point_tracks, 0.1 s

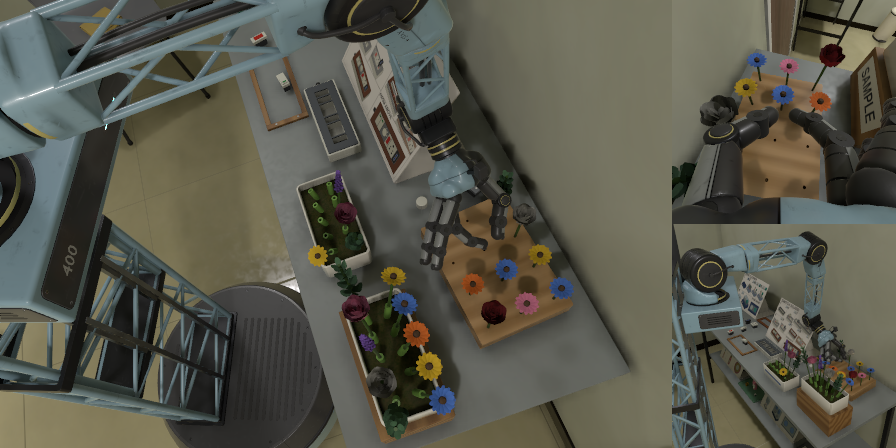R 293 21 993, 47 87 17, -86 49 -12, 13, tips 0 -19 175, 30 124 157, 0 17 178, -30 124 157. Camera 1094, -16 -42 -90
0: (459.7, 179.2, 0.972)
1: (493.4, 229.5, 0.995)
2: (479.3, 238.0, 0.991)
3: (0.000, -0.019, 0.175)
4: (0.030, 0.124, 0.157)
5: (0.000, 0.017, 0.178)
6: (-0.030, 0.124, 0.157)

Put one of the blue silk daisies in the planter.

0: (460.9, 186.0, 0.988)
1: (493.9, 235.4, 1.011)
2: (480.1, 243.6, 1.007)
4: (0.030, 0.124, 0.158)
5: (0.000, 0.016, 0.178)
